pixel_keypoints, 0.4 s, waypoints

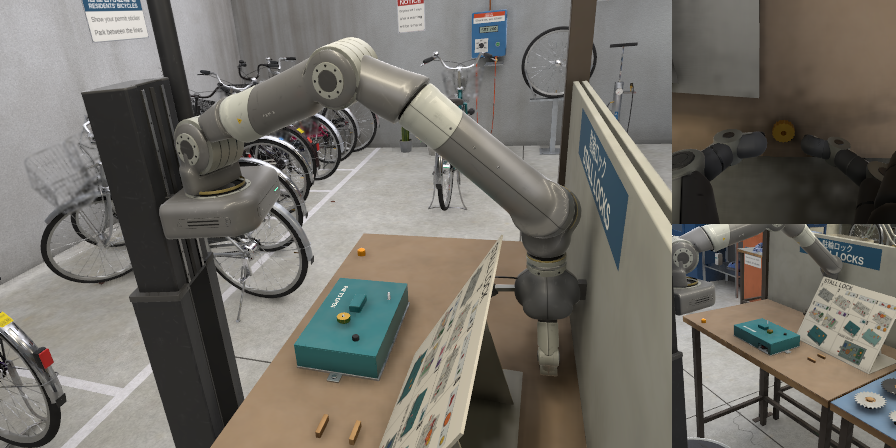R 374 231 857, 18 91 38, 34 -42 84, 35, tips 0 -30 157, 30 124 157, 0 28 160, -30 125 157. Base. Camera 599, -10 -92 -38

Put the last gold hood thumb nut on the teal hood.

R708624512709726508708692513t500499501i500500500m500500500r500500500 B500500500
